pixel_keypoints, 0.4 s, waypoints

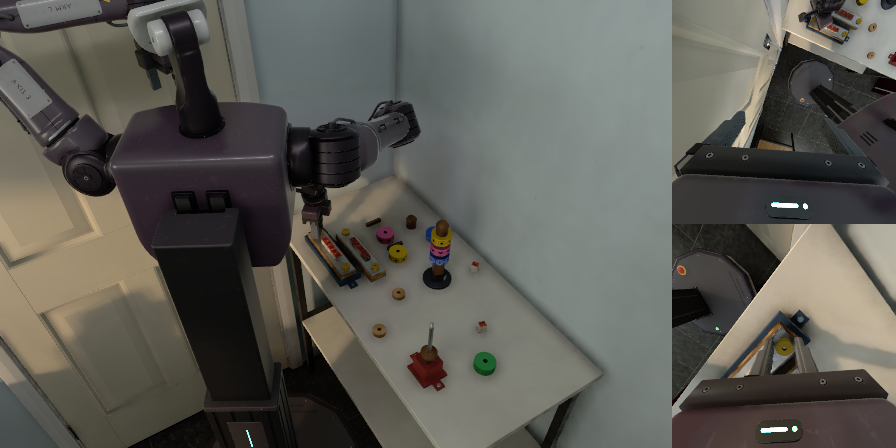R -54 19 1698, 6 72 69, 24 -68 70, 30. L -366 -289 1266, 5 73 69, 70 46 -54, 110. Base. Camera 1227, -5 -72 -69

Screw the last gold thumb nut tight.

R477462500480512506482504493 L320227500 B500500500
